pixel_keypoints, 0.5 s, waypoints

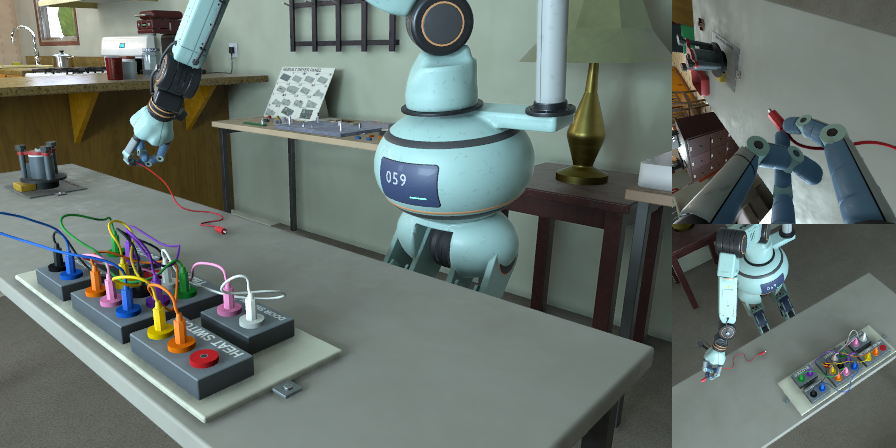R -454 -145 1350, -54 61 58, 41 79 -45, 15, tips 0 28 102, 9 2 144, -8 3 144. Base. Camera 1068, -1 -96 -28

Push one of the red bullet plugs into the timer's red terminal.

R338311398318387384317393381t500500500i487499494m512500494 B500500500
